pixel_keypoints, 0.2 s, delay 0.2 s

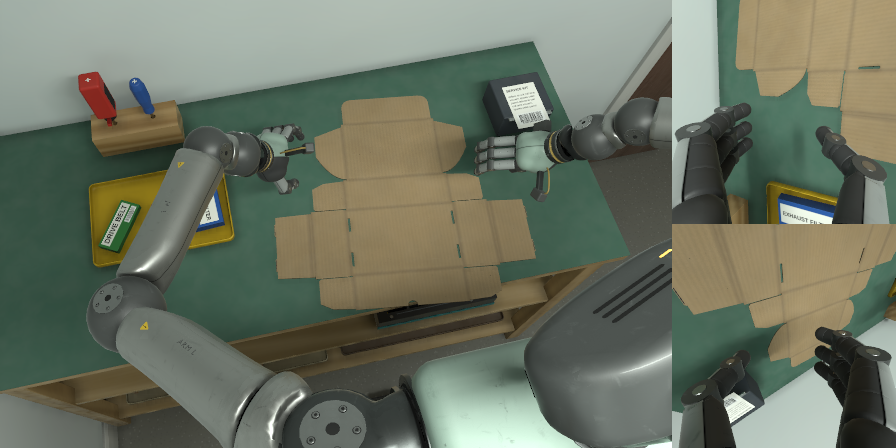R 328 -122 1198, -47 10 88, -88 -12 -46, 75, tips 0 -48 145, 23 45 147, 0 45 147, -23 45 147. L -92 -131 1207, 31 -6 95, 10 99 3, 75, tips 0 47 145, 23 -45 147, 0 -45 147, -23 -45 147. Base. Camera 2004, 0 -41 -91

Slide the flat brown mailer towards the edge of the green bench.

R699401527673424525635412524t500500500i500501500m500501500r500501500 L431411525457450523452379522t500500500i500500500m500500500r500500500 B500500500
